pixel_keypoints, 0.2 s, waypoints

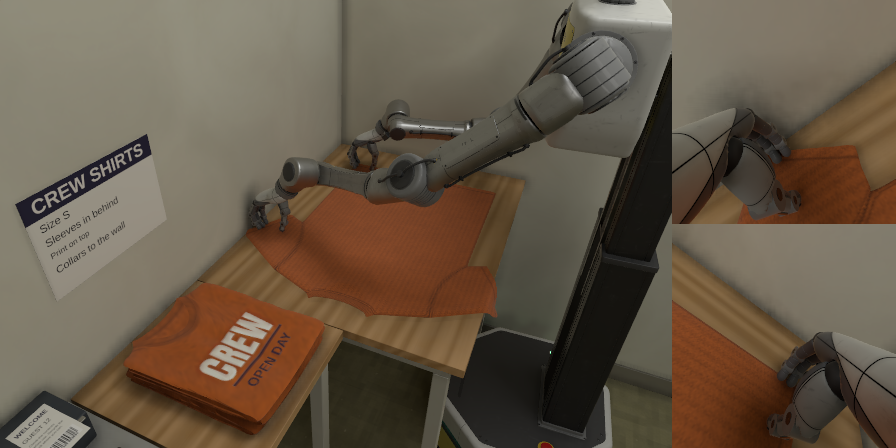R 97 -205 1775, 0 83 56, -90 -24 36, 44, tips 14 21 134, 25 81 135, 6 81 135, -11 82 131. L -184 0 1474, 0 83 56, 90 24 -35, 45, tips 14 -20 134, 25 -81 136, 6 -81 135, -11 -82 131. Base. Camera 854, 0 -83 -56

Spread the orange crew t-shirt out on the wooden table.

R527366500536416499517409501t500499500i500500500m500499500r500500500 L434446501t500500500i500500500m500500500r500500500
